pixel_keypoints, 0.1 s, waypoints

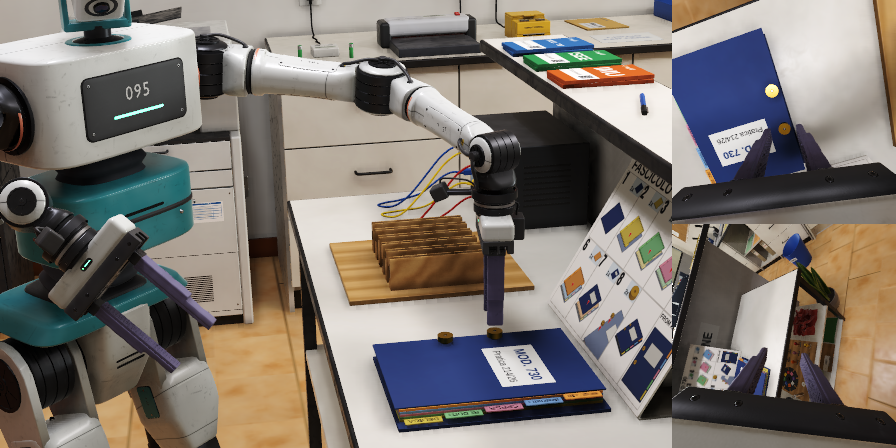R -183 144 1360, 76 64 2, -64 76 14, 60. L 248 136 1746, 4 94 33, 4 -33 94, 45. Base. Camera 786, -4 -94 -33

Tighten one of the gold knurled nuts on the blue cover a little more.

R276580500371635500331708500 L658539504654633504659657504 B500500500
